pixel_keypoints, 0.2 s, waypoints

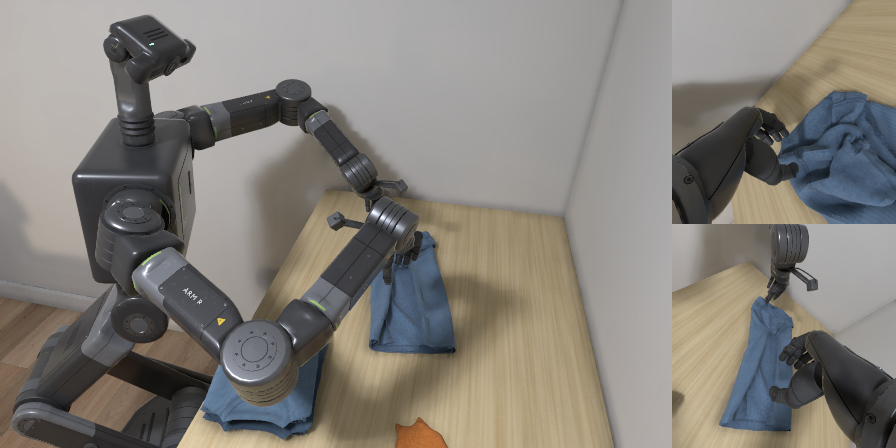R 111 90 1030, 3 79 61, 27 -59 76, 43, tips 15 18 125, 21 76 125, 4 76 125, -12 77 122, -27 79 109. L 114 -5 1368, 1 84 54, -44 48 -76, 43, tips 14 -17 125, 21 -76 125, 4 -76 125, -13 -77 122, -28 -79 109. Base. Camera 791, -1 -84 -54

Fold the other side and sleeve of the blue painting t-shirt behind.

R557496496551580499557553494t500500500i500500500m500499500r500500500l500500500 L542447507535514504545495509t500500500i500500500m500499500r500500500l500500500 B500500500
